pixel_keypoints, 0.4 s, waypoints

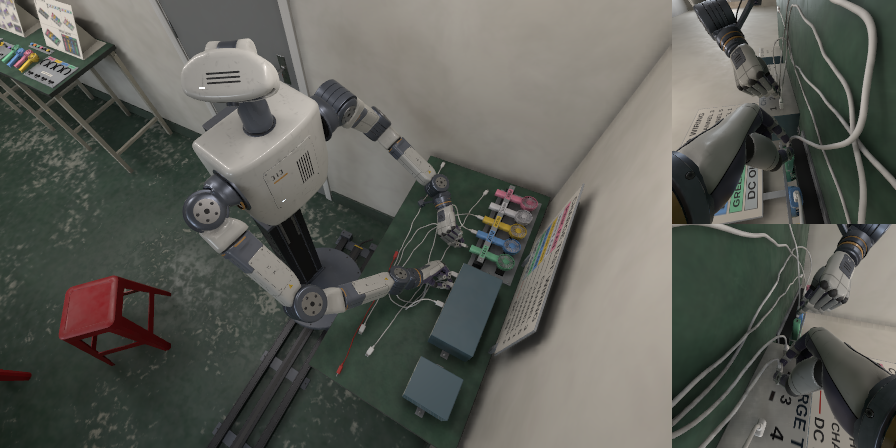R 384 202 1185, 80 55 25, 45 -81 38, 2, tips 16 35 124, 16 59 125, 6 45 62, -10 43 56, -22 41 51. L 449 66 1254, 73 67 16, 52 -68 52, 0, tips 14 -36 124, 16 -59 125, 7 -45 62, -10 -43 56, -22 -41 51. Base. Camera 1214, -11 -50 -86

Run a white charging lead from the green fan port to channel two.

R585559500609589502610584498t503533484i508462476m500500500r500500500l501499501 L601493503624525497623528501t503483494i502516493m500500500r500500499l501501501 B500499500
